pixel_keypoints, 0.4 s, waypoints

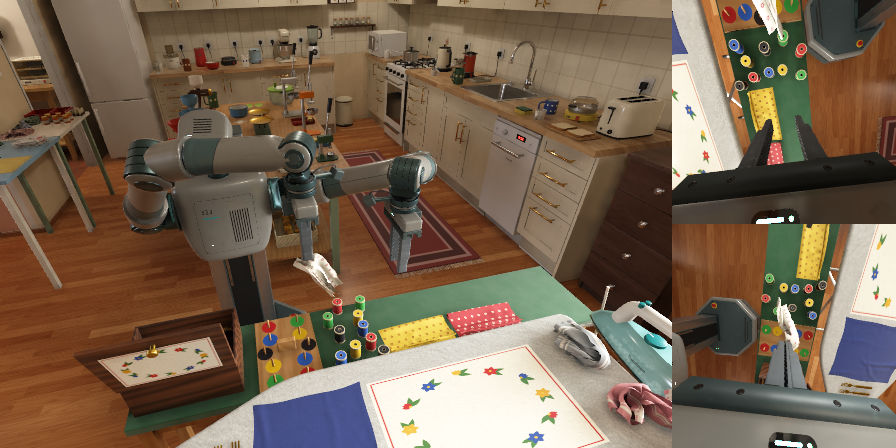R -69 72 881, 4 84 53, 24 51 -82, 2. L 166 101 979, 2 85 53, -25 -51 82, 41. Base. Camera 1633, -3 -84 -54

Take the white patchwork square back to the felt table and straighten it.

R466479500470540496470546503 L564499500 B500512500
